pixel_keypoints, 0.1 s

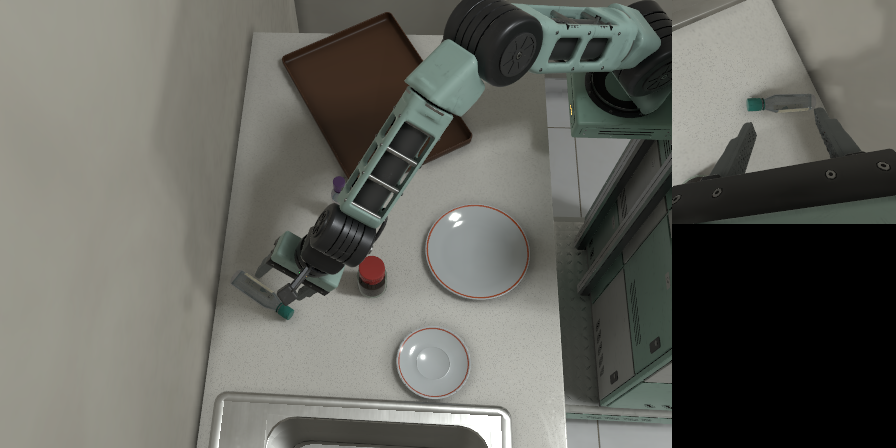R -91 98 1249, -45 37 81, -84 -49 -25, 69. Camera 1285, -6 -41 -91

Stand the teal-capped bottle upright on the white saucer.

R472553501466596505419571499
